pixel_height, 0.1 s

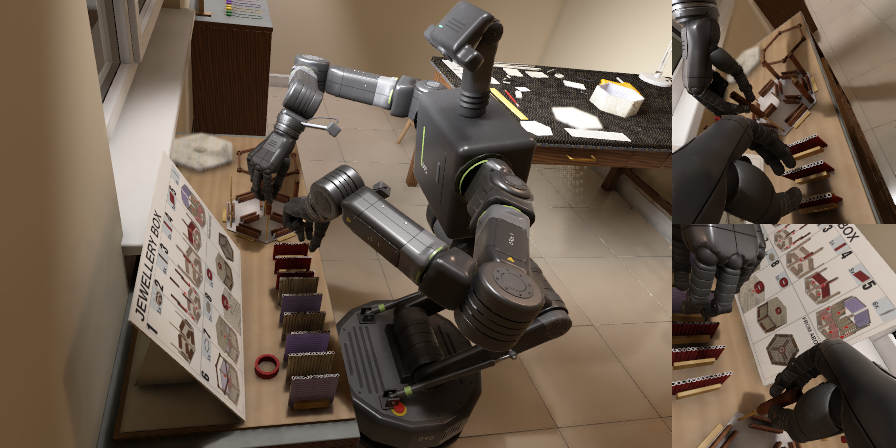R -57 632 901, 0 100 -3, -57 -3 -82, 6, tips 15 36 124, 24 57 125, 6 58 125, -10 41 60, -22 40 55. L 36 638 766, 0 100 0, 42 0 -91, 20, tips 15 -29 124, 23 -64 125, 6 -64 125, -10 -40 66, -22 -40 60. Base. Camera 775, 9 61 79, 99 -14 0

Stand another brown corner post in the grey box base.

R269196138500500500494t500506498i500498500m500497499r500500501l500500500 L308240137500500500499t500500500i500500500m500500500r500500500l500500500 B500500500
